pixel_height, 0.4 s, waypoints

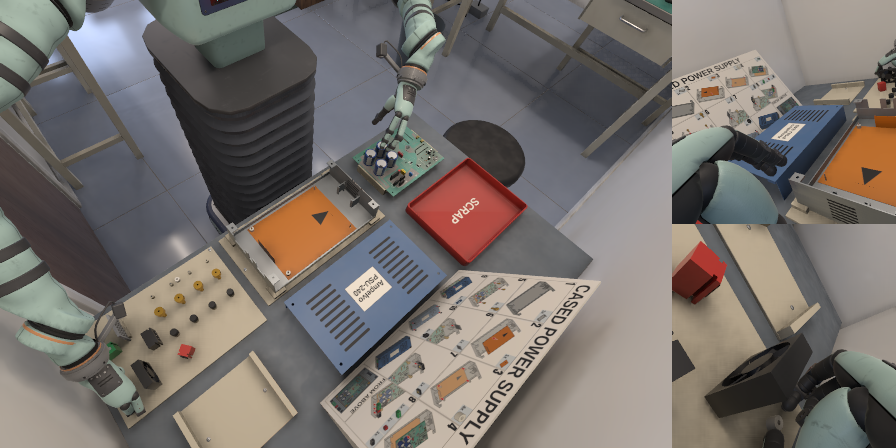R -313 729 20, -12 98 -18, 72 -4 -69, 10, tips 14 23 90, 14 56 92, 5 36 62. L 149 578 552, -45 86 -24, -15 19 97, 80, tips 13 7 104, 18 -84 106, 3 -86 105. Base. Camera 731, 7 88 48, 100 -8 0

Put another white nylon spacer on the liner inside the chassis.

R130397000500500500501t500501500i500499500m500500500 L379132153500500500501t500500501i500499500 B500500500
